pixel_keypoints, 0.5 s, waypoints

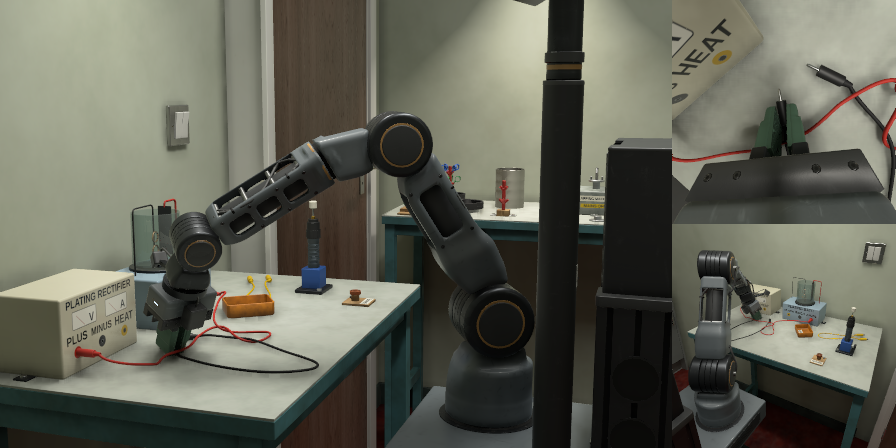R -264 189 1369, -28 86 42, 70 -12 70, 11. Base. Camera 416, -1 -99 -16

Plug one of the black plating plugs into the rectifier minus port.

R342549471315652464324647462 B500500500
